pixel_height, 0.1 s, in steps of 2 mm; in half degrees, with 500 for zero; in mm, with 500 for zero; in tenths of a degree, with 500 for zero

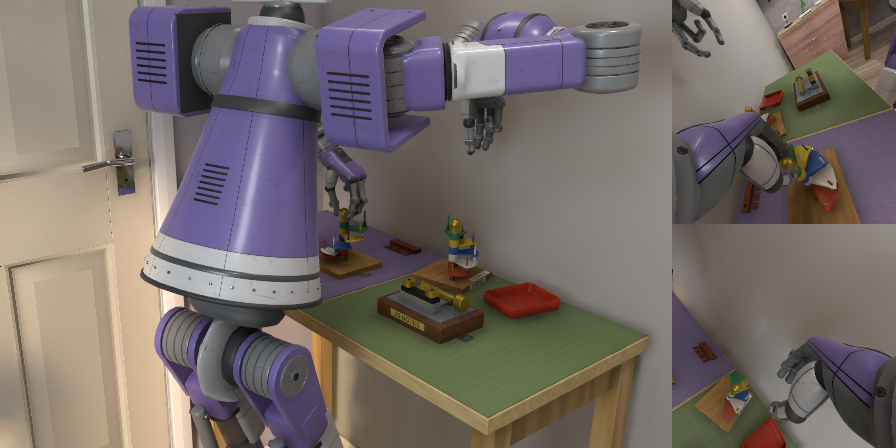R 275 314 1433, 0 100 0, 55 0 83, 35, tips 15 22 124, 24 72 125, 7 72 125, -10 40 66. L 22 494 1569, 0 100 0, -84 0 54, 15, tips 19 -32 124, 23 -63 125, 6 -60 125, -10 -43 55. Base. Camera 1420, 0 32 95, 100 -1 0

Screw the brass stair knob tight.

R476144553500500500499t500500500i500500500m500501500r500500500 L343210464500513500486t491473488i498518493m499511495r500501500 B500500500
